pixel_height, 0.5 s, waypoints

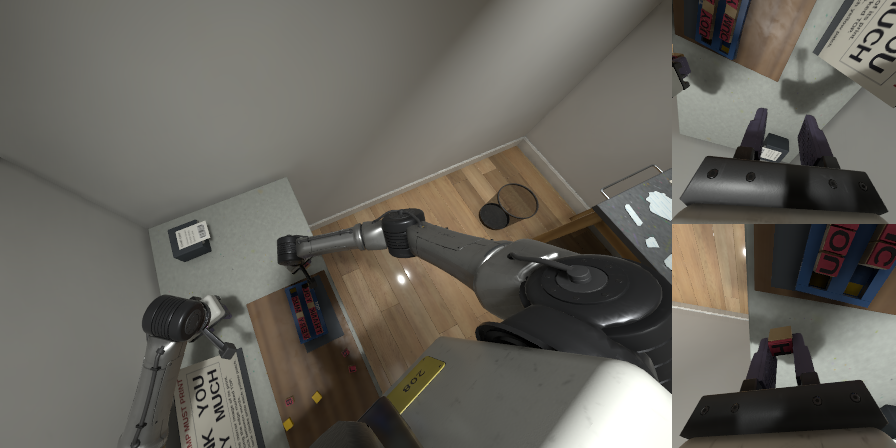R -116 870 196, 10 99 4, -73 10 -68, 23. L -299 668 7, 0 100 0, -77 0 -64, 40. Base. Head -40 69. Camera 965, 0 93 36, 100 0 0

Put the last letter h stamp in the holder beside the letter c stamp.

R289287075508543496477 L215318298500500500500 B500500500
